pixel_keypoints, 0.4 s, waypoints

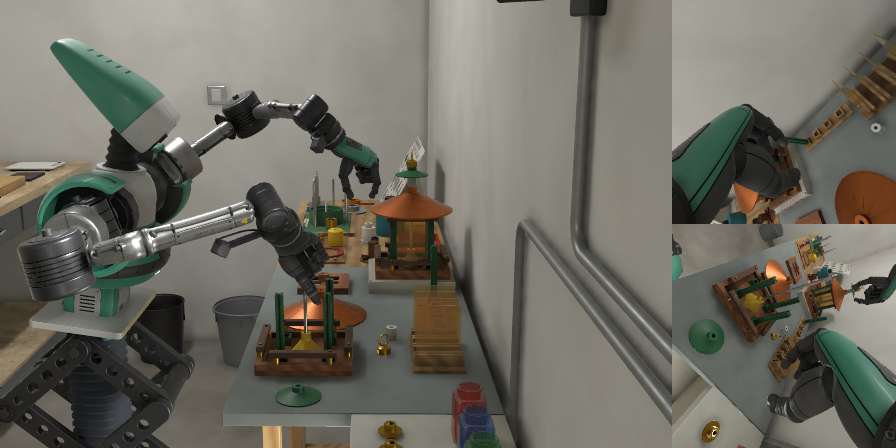R -40 121 1467, 47 85 25, -9 -23 97, 23, tips 15 21 124, 15 73 125, 7 43 74, -10 40 66, -21 39 60. L 57 -70 1869, 4 83 55, -100 2 4, 19, tips 15 -23 125, 15 -70 126, 7 -43 74, -10 -41 66, -22 -39 60. Base. Camera 700, -1 -97 -23

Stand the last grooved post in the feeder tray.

R444515500478606498476594502t500500500i500500500m500500500r500500500l501500499 L566402556556469554575468554t500500500i500500500m500500500r500500499l501500500 B500500500
